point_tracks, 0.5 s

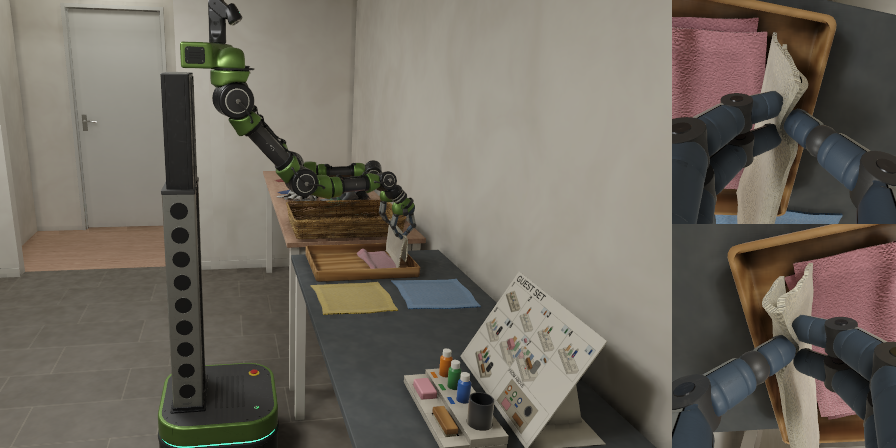R 270 43 2293, 5 96 29, -99 8 -7, 0, tips 0 -2 141, 12 13 145, -12 13 145. L 237 -15 2481, 6 95 29, 96 -13 23, 0, tips 0 9 146, 12 -9 146, -12 -8 147. Base. Camera 1632, 3 -96 -28
0: (402.3, 204.8, 2.259)
1: (405.3, 233.7, 2.294)
2: (400.4, 234.0, 2.293)
3: (0.000, -0.002, 0.141)
4: (0.012, 0.013, 0.145)
5: (-0.012, 0.013, 0.145)
10: (389.1, 192.4, 2.445)
11: (392.1, 219.1, 2.483)
12: (387.8, 219.7, 2.478)
13: (0.000, 0.009, 0.146)
14: (0.012, -0.009, 0.146)
15: (-0.012, -0.008, 0.147)
base: (0.000, 0.000, 0.000)

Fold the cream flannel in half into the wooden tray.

0: (397.6, 210.2, 2.262)
1: (400.7, 238.9, 2.297)
2: (395.8, 239.3, 2.296)
3: (0.000, 0.010, 0.135)
4: (0.012, 0.001, 0.140)
5: (-0.012, 0.001, 0.141)
10: (384.5, 197.5, 2.448)
11: (387.7, 224.1, 2.486)
12: (383.3, 224.7, 2.481)
13: (0.000, -0.013, 0.133)
14: (0.012, 0.008, 0.138)
15: (-0.012, 0.010, 0.138)
